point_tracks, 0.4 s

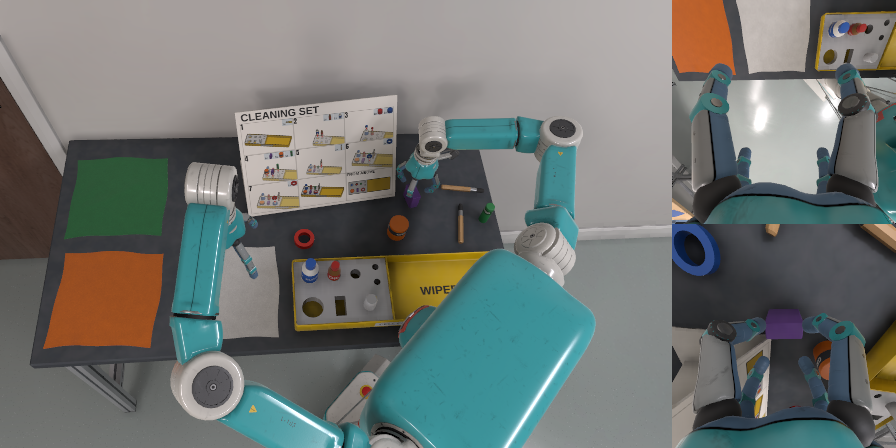R 218 -110 1546, -7 49 87, -45 76 -47, 56, tips 0 -35 123, 35 0 123, 0 34 123, -34 0 123. L -205 46 1040, -8 48 87, 66 -63 41, 126, tips 0 73 123, 73 0 123, 0 -73 123, -73 0 123. Base. Camera 2167, 8 -48 -87
0: (423.8, 157.0, 1.442)
1: (419.7, 173.0, 1.564)
2: (409.2, 193.0, 1.528)
3: (0.000, -0.035, 0.123)
4: (0.035, 0.000, 0.123)
5: (0.000, 0.034, 0.123)
6: (-0.034, 0.000, 0.123)
10: (217.3, 215.6, 0.935)
11: (252.5, 222.7, 1.070)
12: (194.2, 274.3, 1.010)
13: (0.000, 0.073, 0.123)
14: (0.073, 0.000, 0.123)
15: (0.000, -0.073, 0.123)
16: (-0.073, 0.000, 0.123)
base: (0.000, 0.000, 0.000)

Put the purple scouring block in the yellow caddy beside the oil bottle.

0: (422.3, 160.5, 1.455)
1: (418.4, 176.2, 1.577)
2: (407.9, 196.1, 1.541)
3: (0.000, -0.034, 0.123)
4: (0.034, 0.000, 0.123)
10: (217.3, 215.7, 0.935)
11: (252.4, 222.7, 1.070)
12: (194.1, 274.3, 1.010)
